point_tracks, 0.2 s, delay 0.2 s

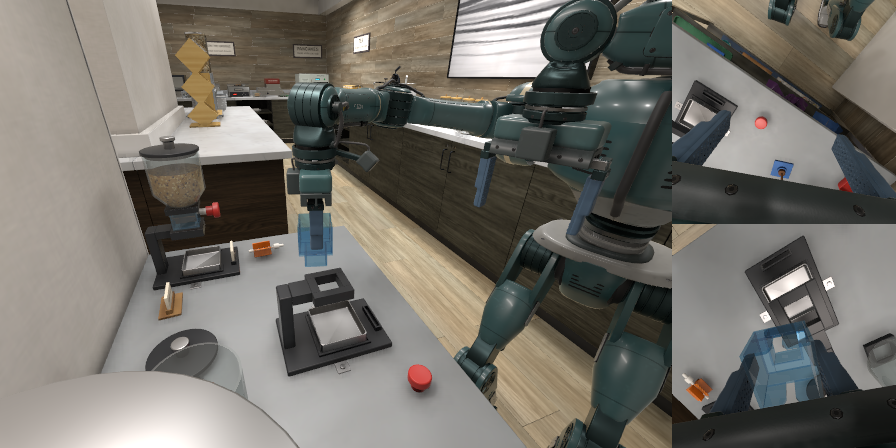R -35 15 528, -1 90 44, 8 44 -89, 58. L 262 -20 418, -1 90 44, 66 33 -67, 110. Base. Camera 461, 1 -90 -44
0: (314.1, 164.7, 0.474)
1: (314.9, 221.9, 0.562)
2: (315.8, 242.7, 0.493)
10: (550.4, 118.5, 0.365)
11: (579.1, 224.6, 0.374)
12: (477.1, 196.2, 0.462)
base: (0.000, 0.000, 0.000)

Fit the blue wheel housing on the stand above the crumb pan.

0: (317.0, 182.4, 0.427)
1: (311.7, 243.2, 0.511)
2: (324.2, 266.5, 0.449)
10: (550.8, 118.4, 0.365)
11: (579.3, 224.7, 0.374)
12: (477.3, 196.1, 0.462)
